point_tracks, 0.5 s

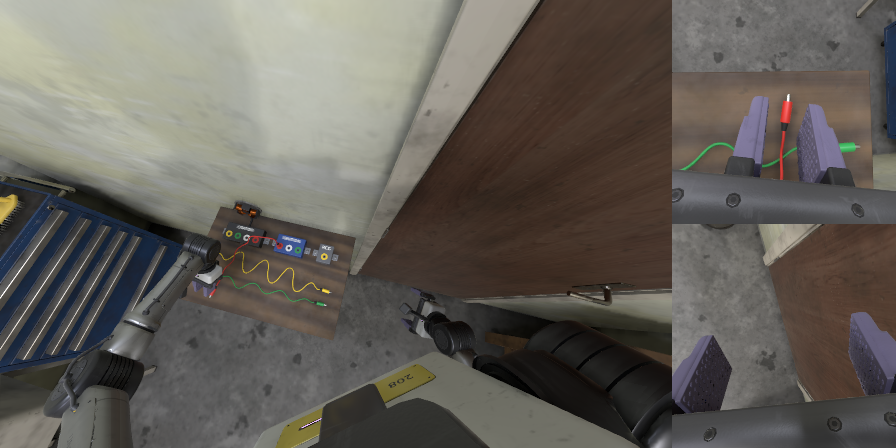R 249 268 725, -26 -9 96, 30 -95 0, 94. L -429 208 731, -27 80 53, -91 -39 12, 26. Base. Camera 856, 0 -34 -94
0: (437.7, 325.3, 0.610)
1: (406.4, 322.5, 0.726)
2: (417.1, 289.1, 0.725)
10: (202.2, 260.5, 0.668)
11: (197.8, 283.7, 0.734)
12: (209.6, 289.7, 0.729)
base: (0.000, 0.000, 0.000)

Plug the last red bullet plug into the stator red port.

0: (437.8, 325.3, 0.610)
1: (406.5, 322.5, 0.725)
2: (417.3, 289.0, 0.725)
10: (209.8, 259.2, 0.705)
11: (199.7, 285.1, 0.753)
12: (211.0, 291.2, 0.746)
